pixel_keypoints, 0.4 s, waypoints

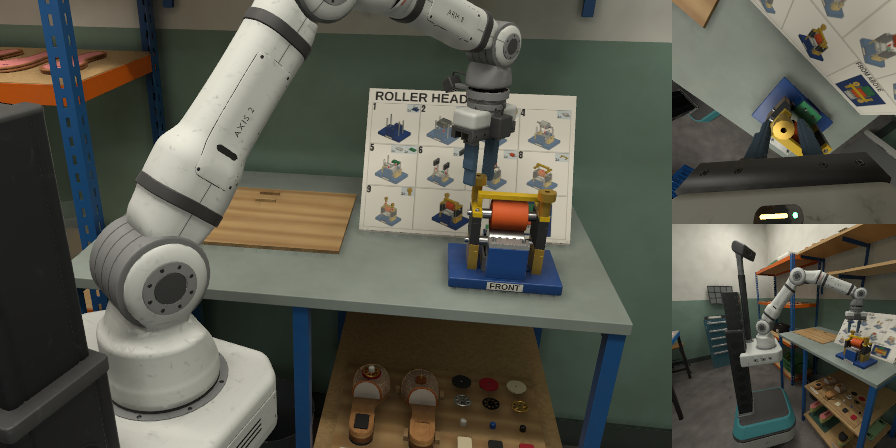R 249 -85 1092, -1 91 41, 79 -24 56, 37. Base. Camera 547, 1 -91 -41

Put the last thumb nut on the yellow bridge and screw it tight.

R648324500645434491637417509 B500500500
